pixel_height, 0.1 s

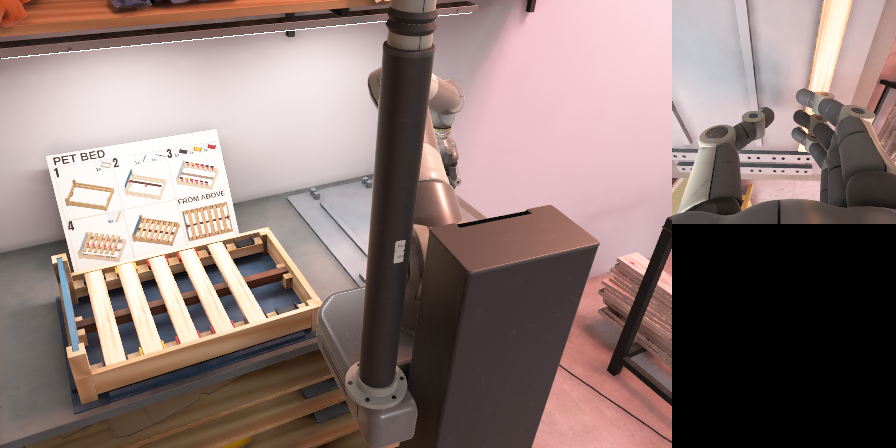R 292 821 1447, -1 100 -1, 91 1 41, 26, tips 0 -26 176, 30 24 179, 0 23 178, -30 23 178. Base. Camera 919, 2 54 84, 100 -3 0

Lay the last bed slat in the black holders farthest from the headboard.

R442190092501501500501t500500500i500500500m500500500r500500500 B500500500
